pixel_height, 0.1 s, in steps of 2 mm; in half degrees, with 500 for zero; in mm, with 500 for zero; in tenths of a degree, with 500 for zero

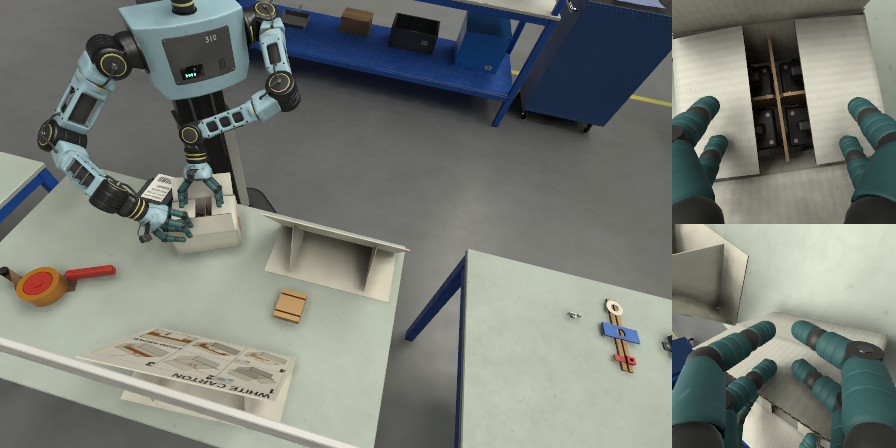R -383 881 570, 61 79 7, -77 61 -17, 11, tips 19 -14 131, 19 14 131, -19 14 131, -19 -14 131. L -373 912 709, 4 84 -54, -100 0 -7, 100, tips 19 58 131, 19 -58 131, -19 -58 131, -19 58 132. Base. Camera 1835, 6 81 58, 100 -8 0

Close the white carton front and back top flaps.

R186222471497503499501t500500500i500500500m500500500r500500500 L201202460500500500501t500500500i500501500m500508502r500500500
